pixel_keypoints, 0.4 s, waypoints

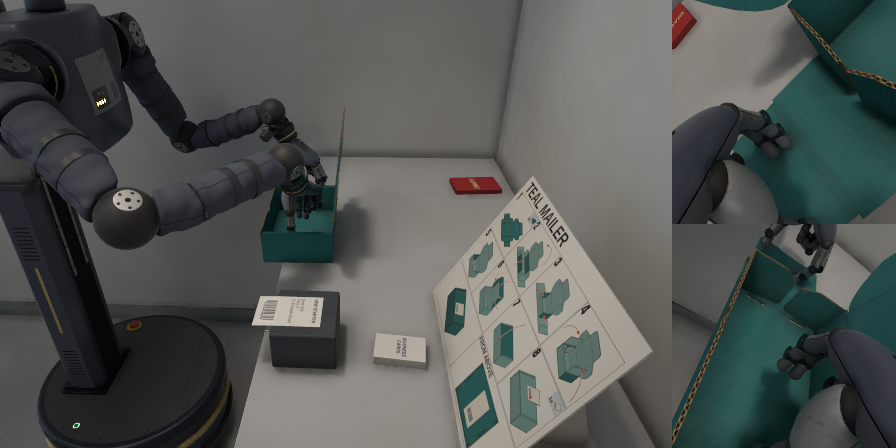R -88 -4 1119, 1 86 51, 22 -50 84, 70, tips 15 4 125, 24 89 126, 7 89 126, -10 40 66, -21 39 59. L -94 -106 1379, -11 85 52, -97 -20 12, 65, tips 15 -7 124, 24 -87 125, 6 -86 125, -10 -40 66, -21 -39 60. Base. Camera 1380, -1 -86 -51

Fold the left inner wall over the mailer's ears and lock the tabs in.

R460457526456542523468509526t500500500i500500500m500500500r500500499l500500500 L469387502450440503482450502t500500500i500502500m500497501r500500500l500500500 B500500500
